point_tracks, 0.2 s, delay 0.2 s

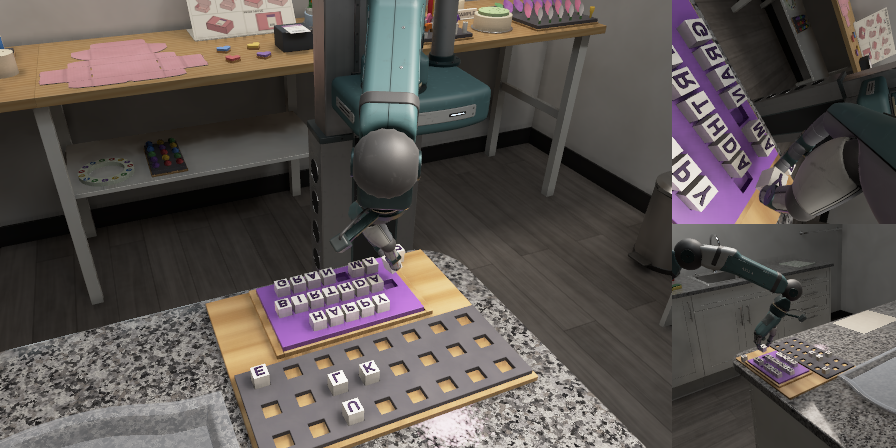R 76 47 832, 38 73 56, -40 -41 82, 7, tips 15 31 124, 15 62 125, 6 44 68. Base. Camera 561, 0 -84 -54
0: (357.4, 192.3, 0.765)
1: (391.9, 260.0, 0.821)
2: (383.2, 251.5, 0.843)
3: (0.015, 0.031, 0.124)
4: (0.015, 0.062, 0.125)
5: (0.006, 0.044, 0.068)
base: (0.000, 0.000, 0.000)

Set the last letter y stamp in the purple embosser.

0: (366.1, 197.0, 0.753)
1: (387.2, 264.4, 0.821)
2: (383.0, 255.6, 0.837)
3: (0.014, 0.035, 0.123)
4: (0.016, 0.058, 0.124)
